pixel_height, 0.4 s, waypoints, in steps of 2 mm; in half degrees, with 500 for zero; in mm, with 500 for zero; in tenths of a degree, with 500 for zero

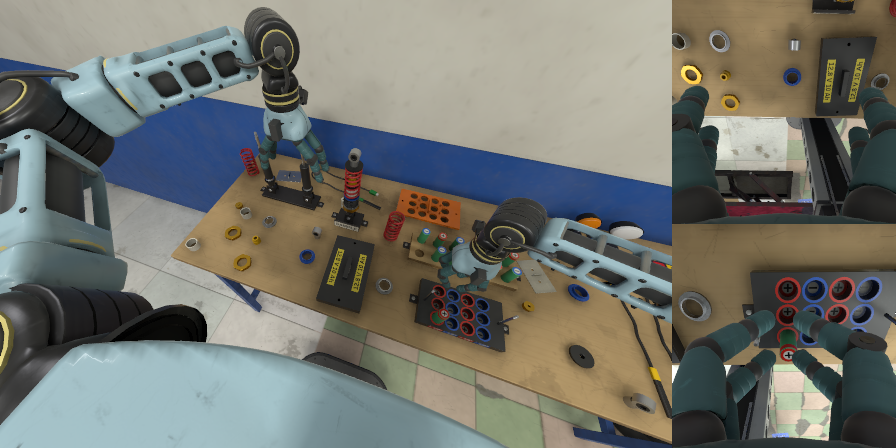R 282 510 204, 0 100 -1, 94 0 -33, 13, tips 19 -14 131, 19 15 131, -19 15 131, -19 -15 131. L -93 331 398, 0 100 0, 95 0 -32, 112, tips 19 66 131, 19 -66 131, -19 -66 131, -19 66 131. Base. Camera 1447, 0 81 58, 100 0 0

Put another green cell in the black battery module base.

R449242462501500500501t500499499i500500501m500500500r500500500 L294164558 B500500500
